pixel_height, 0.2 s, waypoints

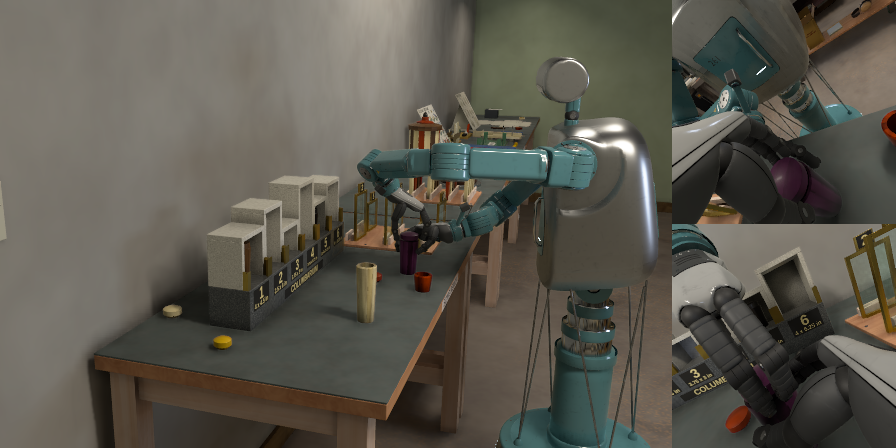R 210 549 1898, -64 37 -67, -72 0 69, 56, tips 15 11 125, 22 82 126, 4 82 125. L 209 511 1889, 0 100 -1, -98 0 -18, 58, tips 15 -10 124, 21 -83 125, 4 -83 126. Base. Camera 612, 0 25 97, 100 -1 0

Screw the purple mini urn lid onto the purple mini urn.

R408247063501500500501t500500500i500501500m500500500 L409234102501447500501t500500500i500499501m500500500 B500499500
